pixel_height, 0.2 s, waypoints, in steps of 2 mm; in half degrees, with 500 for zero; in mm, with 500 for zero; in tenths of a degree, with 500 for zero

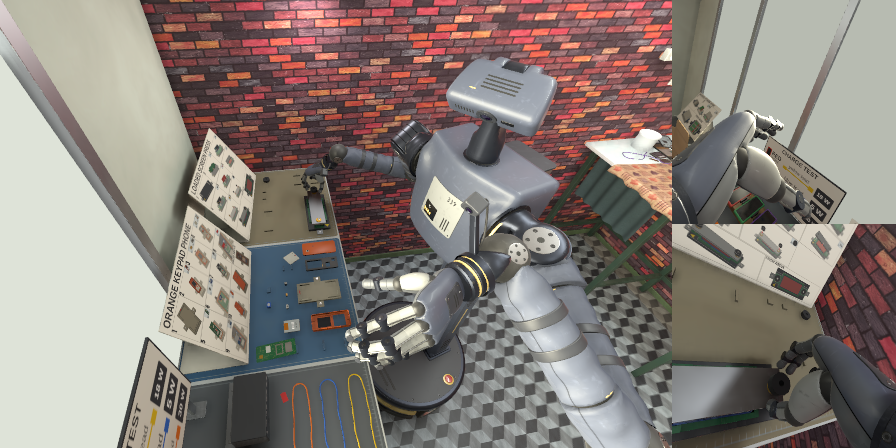R -85 889 1066, -1 100 0, -93 -1 36, 43, tips 15 17 125, 24 75 126, 6 76 125, -10 40 62, -21 38 57. L 44 396 220, -92 38 9, 24 35 91, 96, tips 15 12 123, 21 -106 124, 4 -106 125, -13 -107 122, -28 -104 102. Base. Camera 1805, 1 72 69, 100 -1 0

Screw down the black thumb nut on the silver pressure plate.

R311190458500500500501t500500500i500500500m500501500r500500501l501499501 L363307704 B500500500
